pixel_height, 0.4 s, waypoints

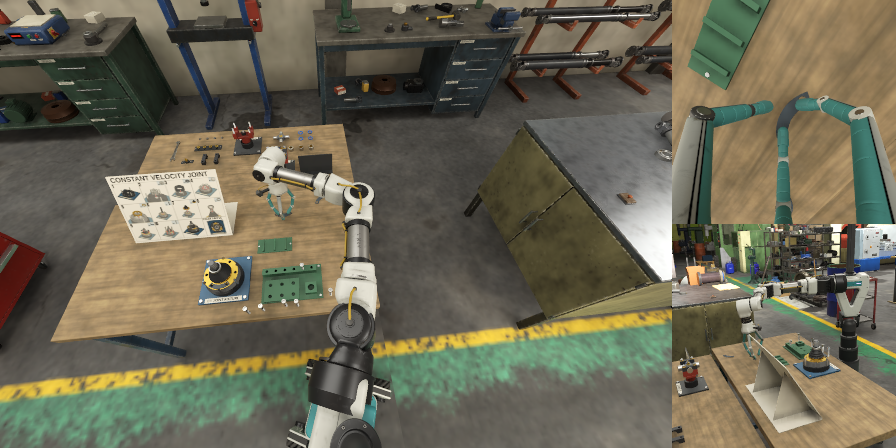R -240 935 675, -2 99 -13, -15 13 98, 34, tips 0 -23 200, 21 11 200, -21 11 199. Base. Head -76 56. Camera 986, 0 83 55, 100 0 0

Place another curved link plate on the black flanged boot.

R272223065507444501485t500499500i490499497m510499498 B500500500
